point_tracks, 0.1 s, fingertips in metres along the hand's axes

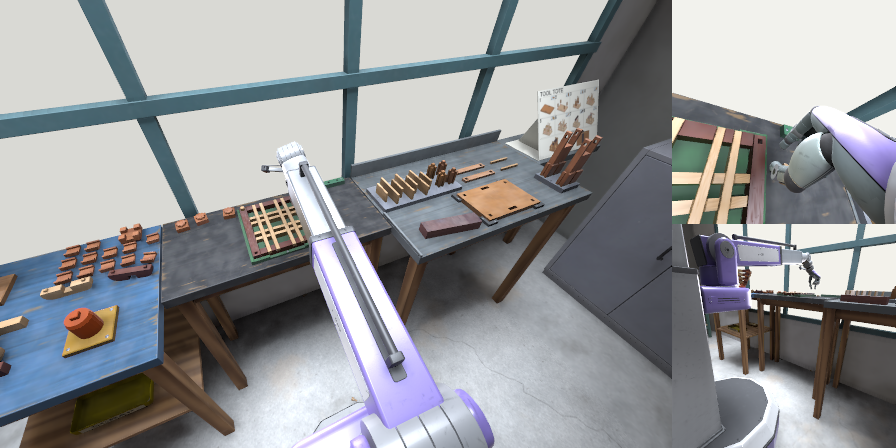R -136 -118 998, -1 73 68, 5 -68 73, 7, tips 15 30 122, 15 68 123, 6 36 87, -8 31 78, -18 32 70. Base. Camera 1487, 0 -73 -68
0: (294.0, 160.5, 0.917)
1: (296.6, 192.4, 0.989)
2: (297.7, 187.9, 1.008)
3 thumb: (0.015, 0.030, 0.122)
4 index: (0.015, 0.068, 0.123)
5 middle: (0.006, 0.036, 0.087)
6 ring: (-0.008, 0.031, 0.078)
7 little: (-0.018, 0.032, 0.070)
base: (0.000, 0.000, 0.000)

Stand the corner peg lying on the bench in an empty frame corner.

0: (311.0, 158.8, 0.927)
1: (312.8, 190.0, 1.001)
2: (312.9, 186.3, 1.017)
3 thumb: (0.016, 0.036, 0.120)
4 index: (0.016, 0.061, 0.122)
5 middle: (0.006, 0.036, 0.086)
6 ring: (-0.008, 0.031, 0.077)
7 little: (-0.018, 0.032, 0.071)
